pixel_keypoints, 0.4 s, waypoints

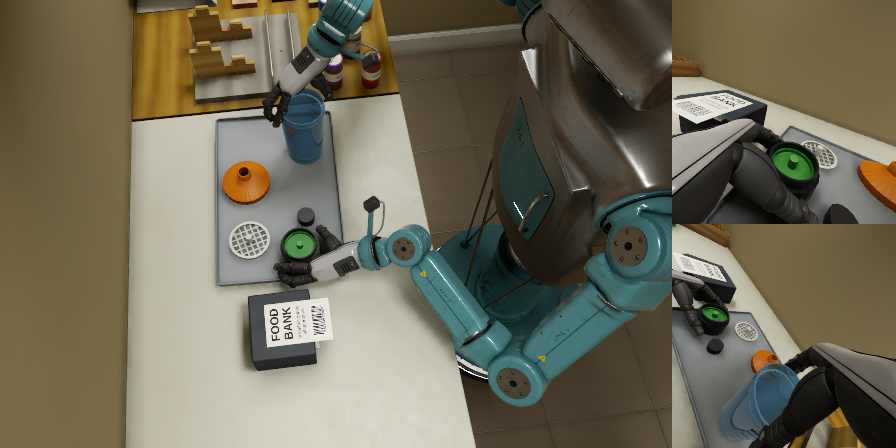R -66 -222 1186, 0 44 90, -88 43 -21, 96, tips 15 -12 123, 21 105 125, 4 106 125. L -66 49 1184, -60 -24 76, 67 -67 32, 96, tips 15 9 124, 21 -103 125, 4 -103 125. Base. Camera 1119, 0 -44 -90

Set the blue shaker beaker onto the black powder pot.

R462264500489310499440343500t500509502i500499500m500492500 L502564500482510498447563502t500490500i500509500m500508500
